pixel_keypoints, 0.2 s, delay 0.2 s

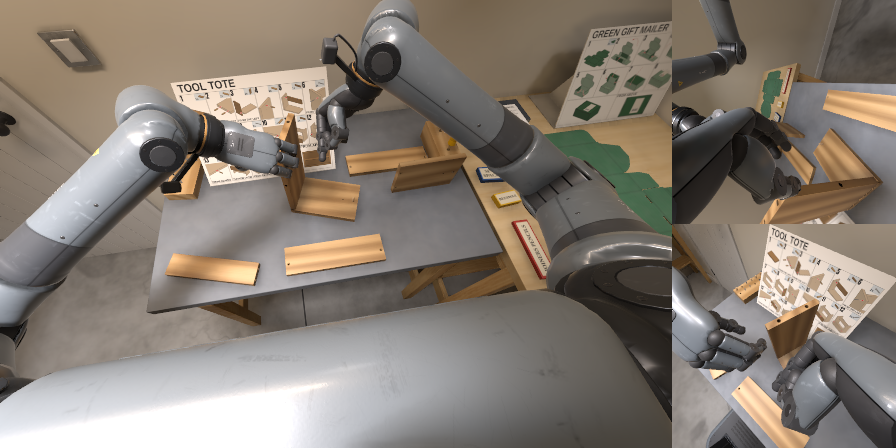R -20 -137 507, -18 90 40, -45 -44 78, 0, tips 23 43 81, 23 47 124, 6 44 75, -13 40 67. L -128 -118 527, 11 -6 99, -98 -17 10, 35, tips 16 -20 124, 26 -73 125, 6 -72 125, -15 -72 121. Base. Head -9 62. Camera 697, 0 -46 -89

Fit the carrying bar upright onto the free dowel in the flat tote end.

R501297486491400489487396489t501500499i500501500m500500500r500500500 L411399486423413489452420488t500500500i500500500m500499500r500500500 B463500500
